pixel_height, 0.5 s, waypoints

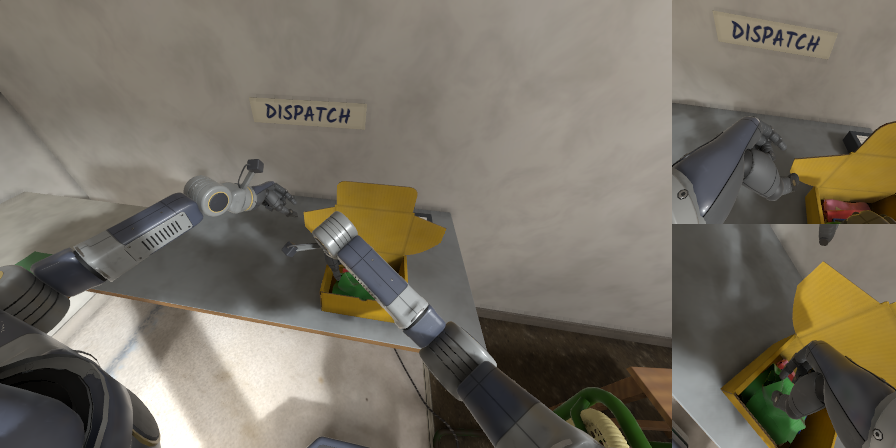R 3 553 412, 15 98 -16, -10 17 98, 10, tips 15 29 124, 15 65 125, 7 44 74, -10 41 66, -21 39 59. L -119 421 532, 69 72 11, 16 0 -99, 24, tips 15 -19 124, 15 -74 125, 6 -43 74, -9 -40 66, -21 -39 60. Base. Head 10 42. Camera 687, 0 67 74, 100 0 0

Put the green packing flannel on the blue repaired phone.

R337282079500522507501t500500500i500500500m500500500r500500500l500500500 L292205267500498498499t500500500i500500500m499500500r500500500l500500500 B500500500
